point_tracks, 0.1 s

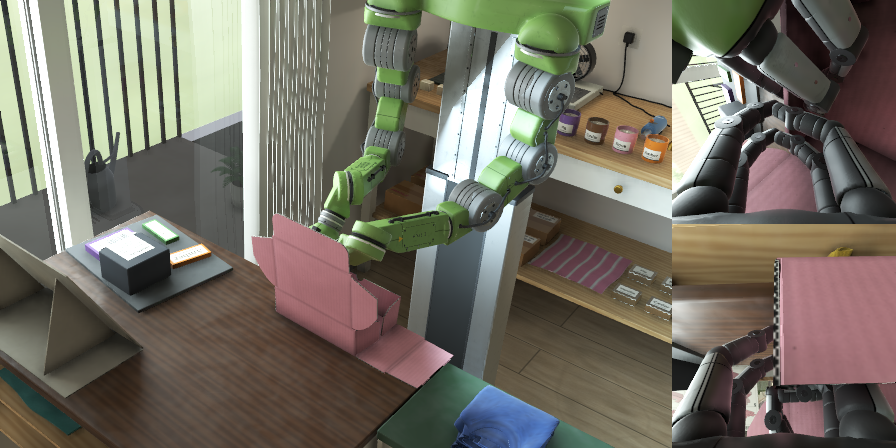R -85 140 1810, -45 89 -8, 78 35 -51, 7, tips 19 -12 144, 18 11 145, -18 10 144, -18 -11 144. L -102 115 1765, -67 32 67, 43 90 -1, 0, tips 18 -6 140, 18 -11 148, -18 -11 148, -18 -4 142. Base. Camera 1968, 5 -86 -51
0: (321.8, 237.2, 1.820)
1: (293.7, 281.4, 1.817)
2: (302.6, 286.0, 1.803)
3: (0.019, -0.012, 0.144)
4: (0.018, 0.011, 0.145)
5: (-0.018, 0.010, 0.144)
6: (-0.018, -0.011, 0.144)
10: (324.9, 258.8, 1.685)
11: (291.4, 278.5, 1.765)
12: (287.5, 270.4, 1.765)
13: (0.018, -0.006, 0.140)
14: (0.018, -0.011, 0.148)
15: (-0.018, -0.011, 0.148)
16: (-0.018, -0.004, 0.142)
base: (0.000, 0.000, 0.000)

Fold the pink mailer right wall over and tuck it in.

0: (321.7, 237.1, 1.820)
1: (294.8, 281.9, 1.815)
2: (301.4, 285.3, 1.805)
3: (0.019, 0.002, 0.138)
4: (0.017, -0.008, 0.134)
5: (-0.019, -0.016, 0.128)
6: (-0.019, 0.011, 0.132)
10: (325.0, 264.3, 1.693)
11: (292.7, 284.3, 1.775)
12: (288.8, 276.3, 1.775)
13: (0.018, -0.021, 0.130)
14: (0.018, 0.035, 0.115)
15: (-0.018, 0.034, 0.115)
16: (-0.018, -0.032, 0.119)
